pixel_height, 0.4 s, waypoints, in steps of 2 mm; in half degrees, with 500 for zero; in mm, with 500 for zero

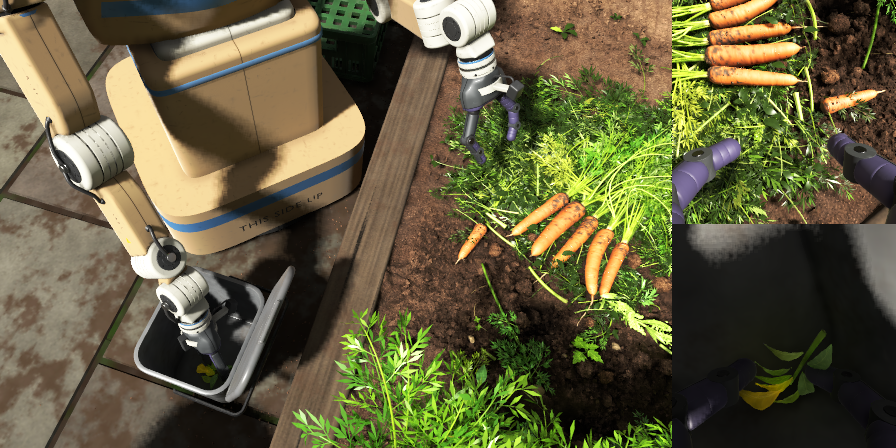R -245 1076 269, 8 94 -32, 68 -29 -67, 33, tips 0 -27 146, 0 23 147. L 290 766 591, 36 85 -39, -78 4 -62, 60, tips 0 39 146, 0 -38 146. Camera 1128, 0 87 49, 100 0 0

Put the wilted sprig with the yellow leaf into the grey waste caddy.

R213366026500500500530t500487500i500518499 L495144181500500500501t500500500i500500500
